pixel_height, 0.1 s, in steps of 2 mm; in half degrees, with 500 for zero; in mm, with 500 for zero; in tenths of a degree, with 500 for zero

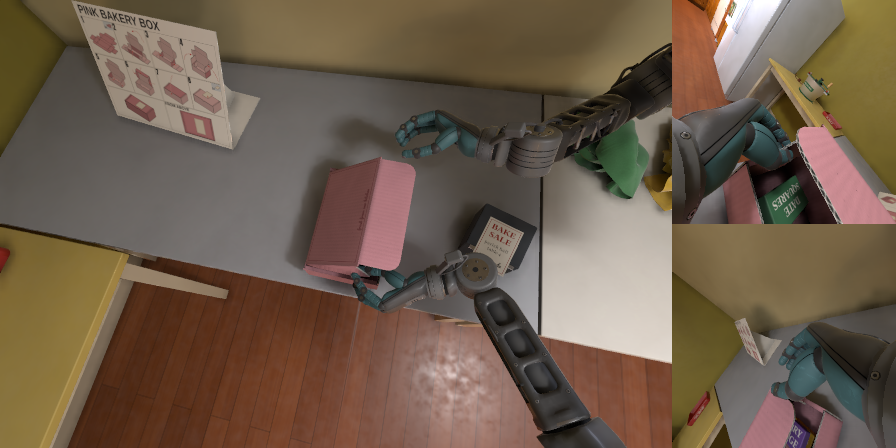R 92 548 348, -94 27 -23, -20 12 97, 31, tips 15 24 125, 21 70 125, 4 70 125, -12 70 122. L -8 642 102, -80 29 52, 52 -9 85, 0, tips 15 -38 124, 20 -52 125, 5 -54 124, -12 -60 121. Base. Camera 1545, -8 95 31, 100 9 0

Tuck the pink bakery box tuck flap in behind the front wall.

R401146499509488491540t500478500i500522500m500519501r500521500 L358274451500500500500t502487495i499510496m500502499r500500500 B500500500
